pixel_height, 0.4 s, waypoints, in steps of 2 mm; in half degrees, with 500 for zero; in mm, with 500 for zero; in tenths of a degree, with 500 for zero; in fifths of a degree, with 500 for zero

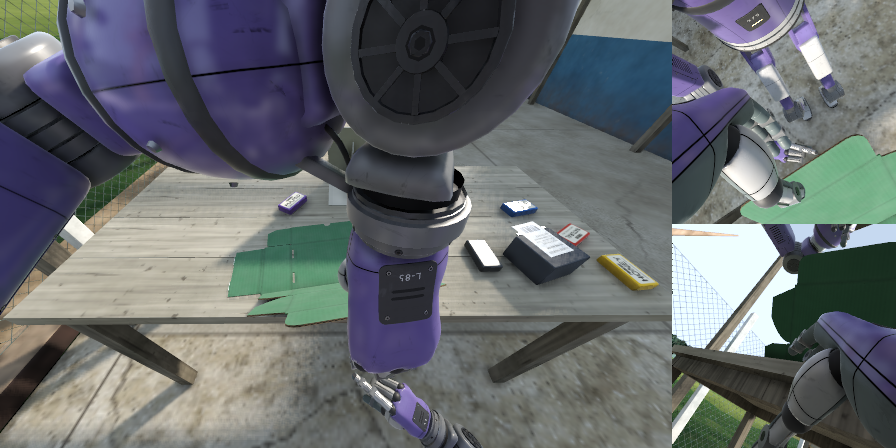R 59 606 114, -82 30 49, -26 -95 15, 72, tips 15 -12 123, 15 106 123, 6 44 74, -10 40 66. L 23 230 116, -6 87 50, -11 -50 86, 39, tips 15 -19 125, 21 -74 126, 4 -74 126, -12 -75 122. Base. Head 0 43. Camera 1288, 0 68 73, 100 0 0

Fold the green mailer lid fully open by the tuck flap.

R362389341500500500501t500500500i500500501m500500501r500500500 L358311508500497500501t500500500i500500500m500500500r500500500
